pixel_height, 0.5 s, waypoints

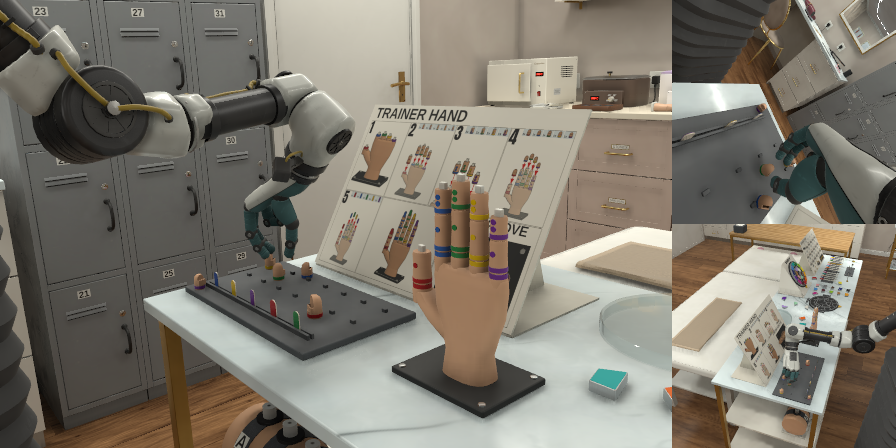R -105 270 947, 9 98 19, -91 0 41, 23, tips 15 28 125, 24 66 126, 6 65 125, -10 40 66, -22 39 59. Base. Camera 331, -1 24 97, 100 5 0

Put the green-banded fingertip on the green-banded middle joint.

R277267029500499500500t500500500i501500500m500500500r500501499l500500500 B500500500
